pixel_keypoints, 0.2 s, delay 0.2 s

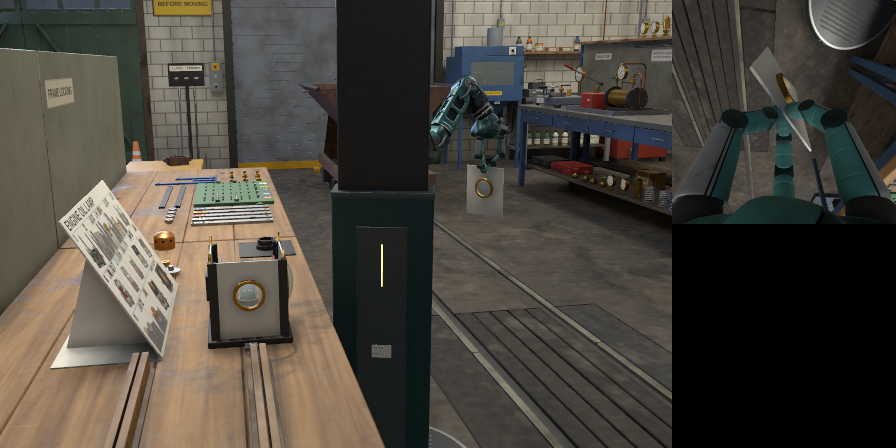R 448 -167 2006, 1 97 23, -97 -5 25, 0, tips 0 -6 150, 9 5 151, -5 3 151. Base. Camera 517, -1 -97 -23

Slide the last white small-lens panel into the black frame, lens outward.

R650355500657416498639414502t500525482i466480469m533481469 B500500475
